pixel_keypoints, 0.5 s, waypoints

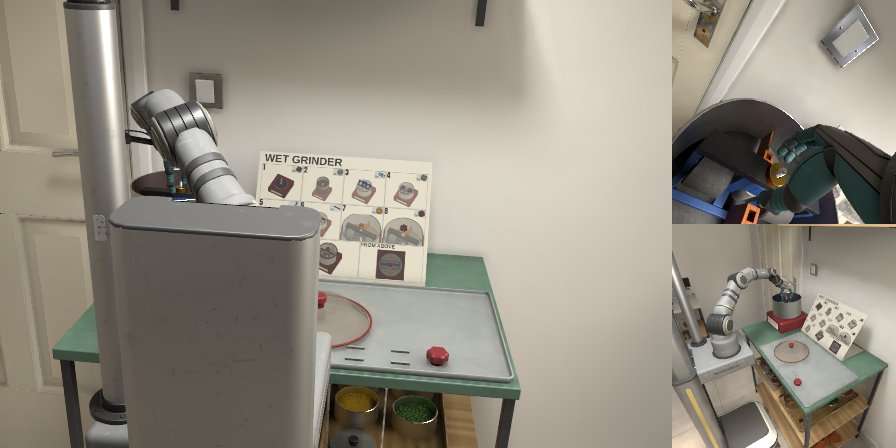R -347 -87 1487, -2 93 37, 34 -34 88, 47, tips 13 9 105, 20 69 105, 6 69 105. Base. Camera 1506, 4 -93 -37

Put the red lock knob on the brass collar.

R342347494338432496353420492t500500500i500500500m500500500 B500500500
